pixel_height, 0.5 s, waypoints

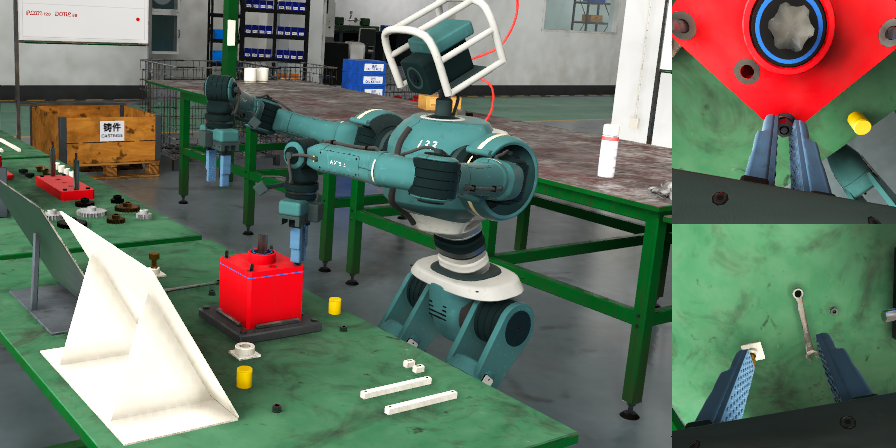R -253 406 2122, 0 100 -1, 56 0 -83, 56. L -49 497 1817, 0 100 0, 38 0 92, 12. Base. Camera 654, 1 23 97, 100 -6 0

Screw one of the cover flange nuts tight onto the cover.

R217178247 L297255156500499500515 B500500500
